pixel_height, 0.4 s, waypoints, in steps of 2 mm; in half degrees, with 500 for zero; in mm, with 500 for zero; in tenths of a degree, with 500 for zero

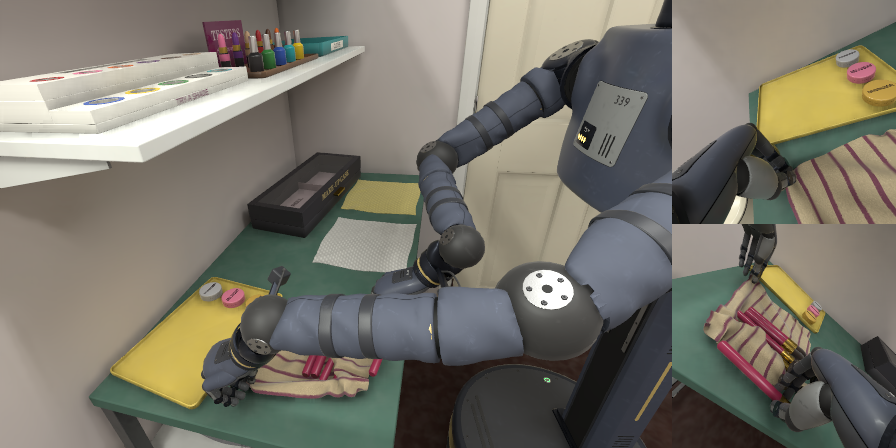R 76 533 512, -5 100 2, -97 -5 24, 9, tips 16 34 125, 22 58 126, 4 56 126, -13 53 122, -28 52 109. L -186 528 400, 10 98 20, 99 -7 -15, 0, tips 17 -40 125, 17 -51 125, 4 -48 126, -13 -47 122, -28 -49 109. Base. Camera 1021, -3 50 87, 100 6 0

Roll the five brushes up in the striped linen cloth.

R376318256497497501491t500518494i499487495m501495497r500498499l500500500 L245378247t501475489i502515494m500507496r500500500l500500500 B500500500
